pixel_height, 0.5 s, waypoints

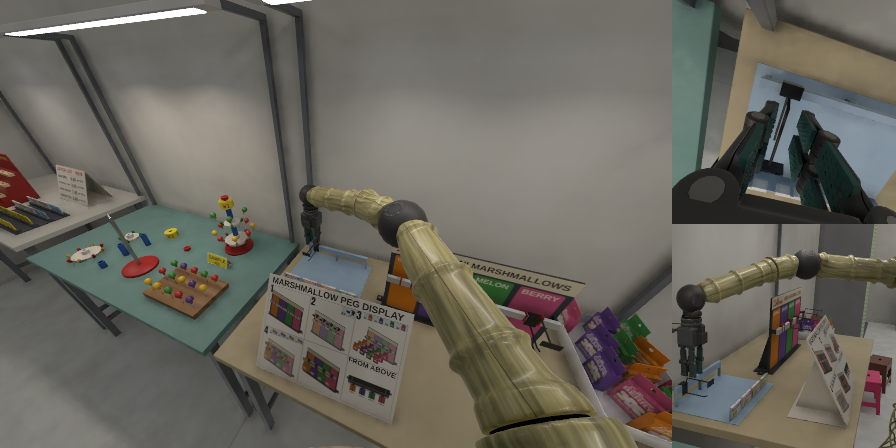R -108 635 835, 0 100 0, 93 0 -38, 24. Base. Camera 761, 0 55 84, 100 0 0

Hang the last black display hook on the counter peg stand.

R312244096500500500500 B500500500
